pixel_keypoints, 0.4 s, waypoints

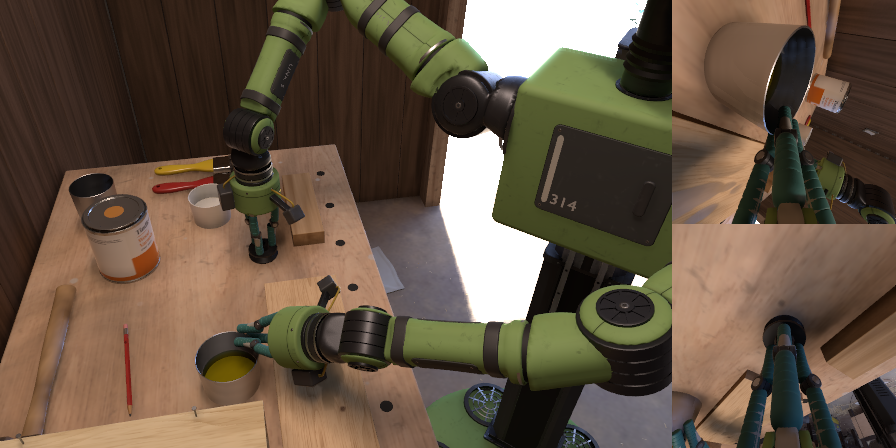R -135 32 1041, 1 78 63, 17 -62 76, 23. L -132 165 838, -75 12 65, -65 -35 -68, 9. Camera 712, -1 -78 -63

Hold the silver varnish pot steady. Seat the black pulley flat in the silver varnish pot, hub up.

R417425481422513490426503474 L467667500404663504415668497
